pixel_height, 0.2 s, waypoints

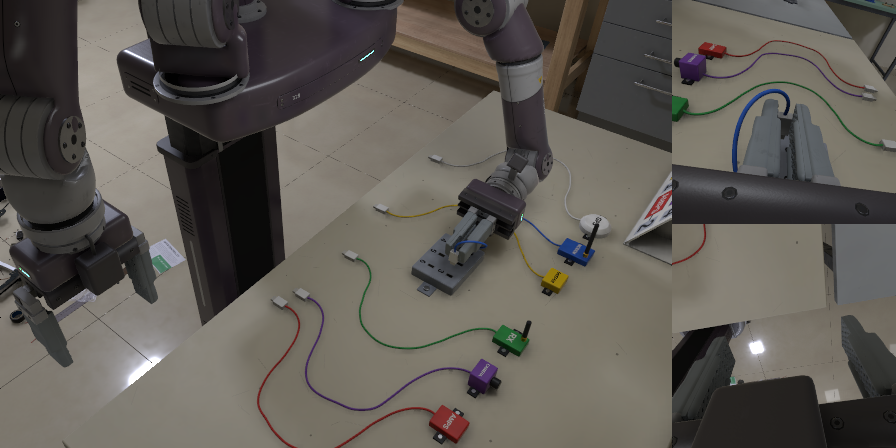R -238 490 405, 0 100 0, -63 0 -78, 94. L 189 649 673, -62 19 -76, -78 -3 63, 13. Base. Camera 717, 0 66 75, 100 0 0

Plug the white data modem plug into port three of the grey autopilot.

R102317226 L457255056499499499487 B500500500
